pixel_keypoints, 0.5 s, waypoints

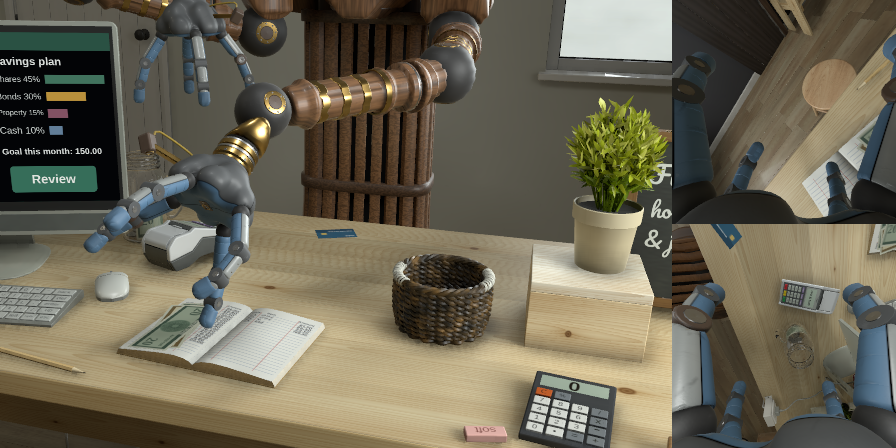R -278 -263 1430, 2 96 29, -95 11 -29, 195, tips 0 -110 179, 109 0 179, 0 109 179, -109 0 179. L -216 65 913, -39 81 -44, -87 -17 47, 182, tips 0 141 158, 119 0 174, 0 -60 179, -119 0 174. Camera 526, 2 -95 -32

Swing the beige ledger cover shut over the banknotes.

R356208500i500500500 L364473496260561491385610492t500501500i500500499m500500500r500500499
